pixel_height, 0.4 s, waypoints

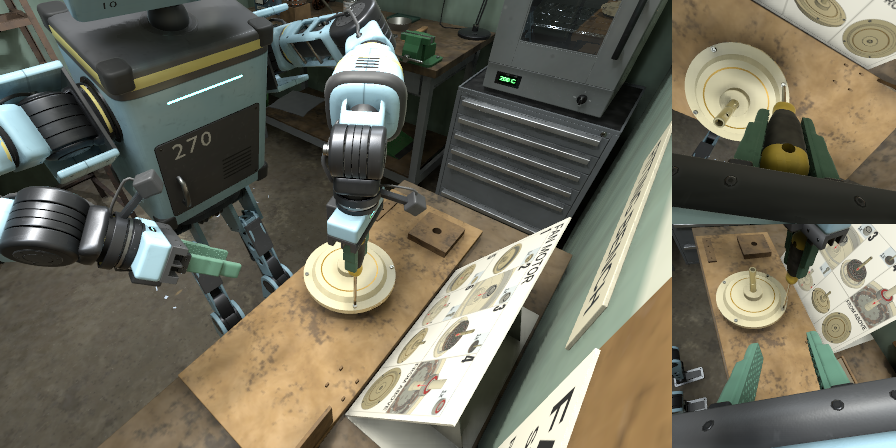R -170 406 344, 73 63 28, 57 -34 -75, 46. L 25 474 411, 1 100 0, -44 0 -90, 31. Base. Camera 694, -1 69 72, 100 2 0

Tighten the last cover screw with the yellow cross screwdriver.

R223261288 L355259211500566500469 B500500500
